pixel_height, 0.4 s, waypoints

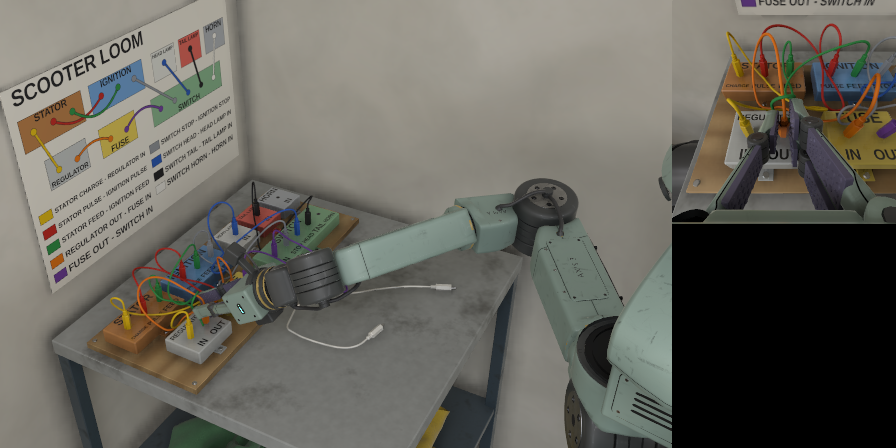R -215 818 988, -73 55 40, 48 0 88, 11. Base. Camera 892, -1 56 83, 100 1 0

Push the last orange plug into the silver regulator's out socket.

R207314056499500498490 B500500500
